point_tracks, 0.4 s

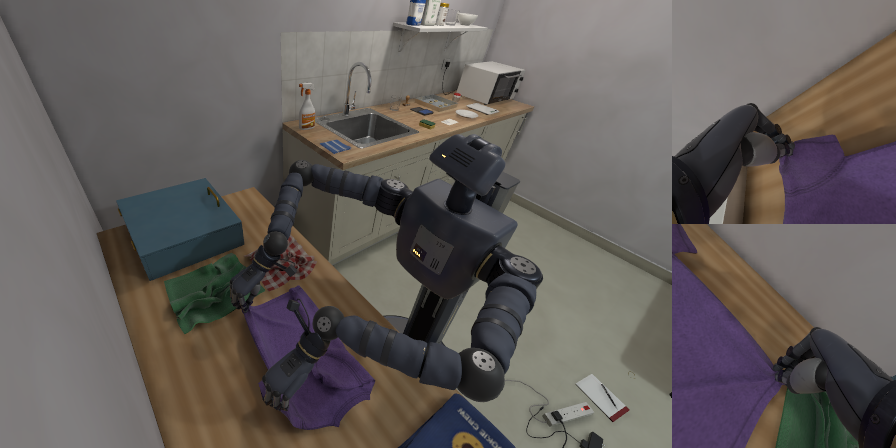R -280 257 985, -20 83 52, -67 28 -69, 0, tips 14 42 124, 22 52 126, 3 51 127, -12 47 122, -27 49 109. L -141 398 742, -22 83 51, 70 -23 67, 0, tips 14 -44 125, 21 -49 125, 5 -51 127, -13 -47 122, -27 -49 109. Base. Camera 1690, 9 -78 -62
0: (246.7, 277.1, 0.923)
1: (247.5, 304.4, 0.992)
2: (241.9, 307.3, 0.979)
3: (0.014, 0.042, 0.124)
4: (0.022, 0.052, 0.126)
5: (0.003, 0.051, 0.127)
6: (-0.012, 0.047, 0.122)
7: (-0.027, 0.049, 0.109)
10: (281.2, 362.2, 0.680)
11: (278.1, 390.9, 0.748)
12: (271.0, 396.0, 0.735)
13: (0.014, -0.044, 0.125)
14: (0.021, -0.049, 0.125)
15: (0.005, -0.051, 0.127)
16: (-0.013, -0.047, 0.122)
17: (-0.027, -0.049, 0.109)
base: (0.000, 0.000, 0.000)

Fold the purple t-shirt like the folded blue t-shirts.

0: (252.1, 273.8, 0.932)
1: (250.5, 302.5, 0.996)
2: (245.1, 305.2, 0.981)
3: (0.022, 0.084, 0.098)
4: (0.018, 0.027, 0.113)
5: (0.006, 0.035, 0.118)
7: (-0.028, 0.050, 0.109)
10: (300.3, 347.6, 0.697)
11: (292.0, 379.4, 0.758)
12: (285.4, 383.7, 0.744)
13: (0.022, -0.090, 0.098)
14: (0.018, -0.025, 0.113)
15: (0.005, -0.036, 0.118)
17: (-0.028, -0.049, 0.109)
